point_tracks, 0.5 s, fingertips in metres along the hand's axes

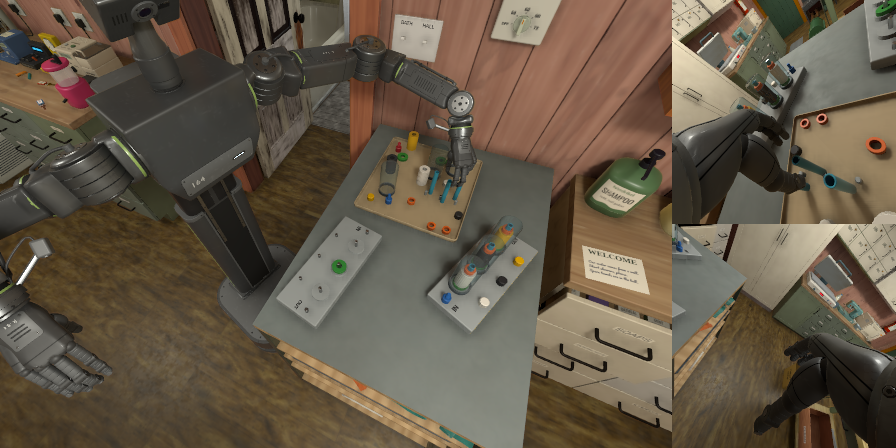R -382 195 466, 4 58 82, 75 53 -41, 81, tips 13 -10 103, 18 89 104, 3 90 105, -11 90 102, -24 88 86. L 346 -143 902, 4 58 81, -14 -80 58, 49, tips 12 -8 105, 20 -70 105, 5 -70 106, -8 -34 55, -18 -33 50. Base. Camera 1651, -4 -58 -81
0: (18.2, 325.7, 0.368)
1: (74.9, 327.2, 0.486)
2: (101.7, 372.7, 0.445)
3 thumb: (0.013, -0.010, 0.103)
4 index: (0.018, 0.089, 0.104)
5 middle: (0.003, 0.090, 0.105)
6 ring: (-0.011, 0.090, 0.102)
7 little: (-0.024, 0.088, 0.086)
10: (463.0, 143.4, 0.804)
11: (446.6, 167.3, 0.922)
12: (455.0, 183.7, 0.882)
13 thumb: (0.012, -0.008, 0.105)
14 index: (0.020, -0.070, 0.105)
15 middle: (0.005, -0.070, 0.106)
16 ring: (-0.008, -0.034, 0.055)
17 little: (-0.018, -0.033, 0.050)
base: (0.000, 0.000, 0.000)

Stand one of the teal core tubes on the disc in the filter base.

0: (18.4, 325.6, 0.368)
1: (75.1, 327.2, 0.486)
2: (101.8, 372.7, 0.445)
10: (460.7, 148.9, 0.821)
11: (445.9, 173.7, 0.933)
12: (451.9, 185.8, 0.904)
13 thumb: (0.012, -0.016, 0.105)
14 index: (0.020, -0.060, 0.105)
15 middle: (0.005, -0.058, 0.106)
17 little: (-0.017, -0.033, 0.050)
